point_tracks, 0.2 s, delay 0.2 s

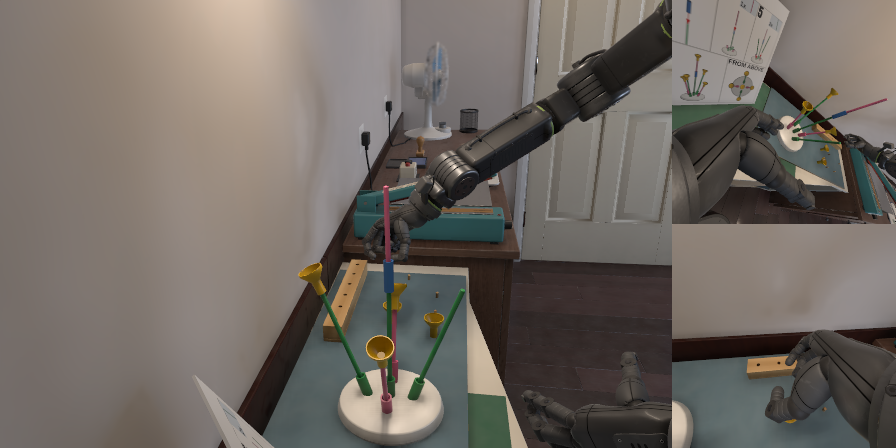R 84 69 1009, -24 96 -17, -77 -8 64, 19, tips 13 17 90, 14 62 92, 5 36 63, -8 33 56, -18 32 50. L 235 152 531, 8 -21 97, 87 -46 -18, 81, tips 13 10 103, 18 -89 104, 3 -90 105, -11 -90 102, -24 -88 86. Base. Camera 533, -5 -93 -36
0: (396.1, 198.7, 1.029)
1: (390.2, 262.5, 0.996)
2: (372.5, 259.7, 1.022)
3: (0.013, 0.017, 0.090)
4: (0.014, 0.062, 0.092)
5: (0.005, 0.036, 0.063)
6: (-0.008, 0.033, 0.056)
7: (-0.018, 0.032, 0.050)
10: (634.8, 459.8, 0.415)
11: (629.8, 359.3, 0.523)
12: (530.5, 402.2, 0.540)
13: (0.013, 0.010, 0.103)
14: (0.018, -0.089, 0.104)
15: (0.003, -0.090, 0.105)
16: (-0.011, -0.090, 0.102)
17: (-0.024, -0.088, 0.086)
base: (0.000, 0.000, 0.000)

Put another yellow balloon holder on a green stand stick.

0: (424.8, 233.9, 1.075)
1: (408.0, 294.2, 1.053)
2: (393.3, 287.7, 1.082)
3: (0.014, 0.017, 0.091)
4: (0.013, 0.062, 0.092)
5: (0.005, 0.036, 0.062)
6: (-0.008, 0.034, 0.055)
7: (-0.017, 0.032, 0.050)
10: (634.9, 460.1, 0.414)
11: (629.8, 359.5, 0.522)
12: (530.5, 402.4, 0.540)
